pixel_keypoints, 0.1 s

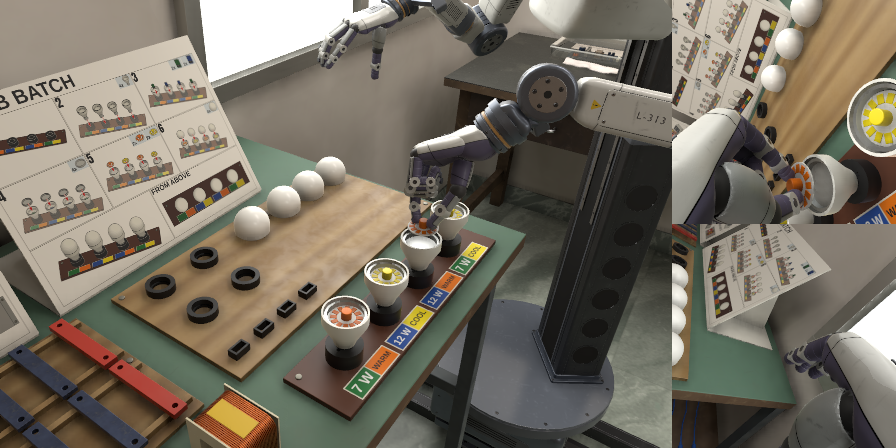R 33 -318 1160, -31 87 39, -83 -5 -55, 96, tips 15 -12 123, 21 106 124, 4 106 125, -13 107 122, -28 104 102. L 123 -10 788, -29 95 14, 83 32 -46, 1, tips 15 -35 124, 16 -58 125, 6 -44 66, -10 -41 59, -21 -40 54. Base. Camera 1358, 1 -84 -55

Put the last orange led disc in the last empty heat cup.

R535178500t500500500 L614378508591504511580498508t501494498i501505499m500500500r500500500l500500500 B500500500
